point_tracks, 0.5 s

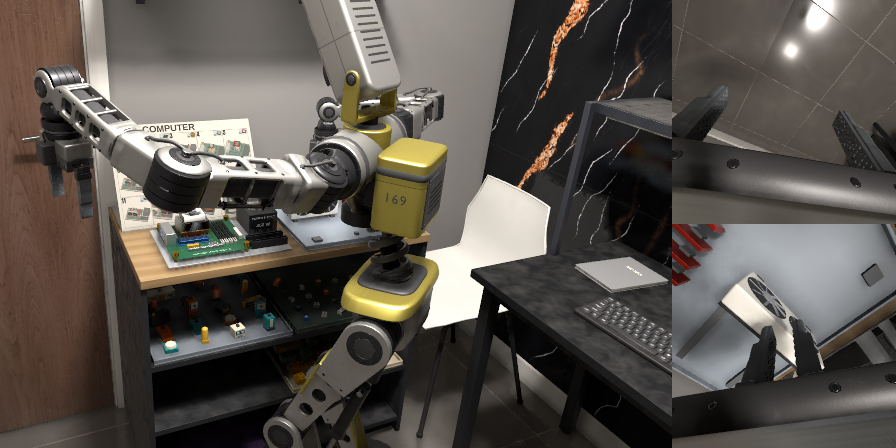R -38 -136 1875, -7 91 42, -5 42 -91, 19. L -477 -44 1137, -7 91 41, 69 35 -64, 110. Base. Camera 798, 7 -91 -41
0: (324.8, 138.4, 1.825)
1: (322.6, 174.9, 1.893)
2: (321.7, 179.5, 1.857)
10: (63.6, 134.7, 1.087)
11: (86.4, 210.9, 1.096)
12: (55.9, 187.7, 1.178)
base: (0.000, 0.000, 0.000)

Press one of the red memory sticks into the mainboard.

0: (359.6, 142.8, 1.884)
1: (354.2, 178.0, 1.951)
2: (357.8, 182.6, 1.918)
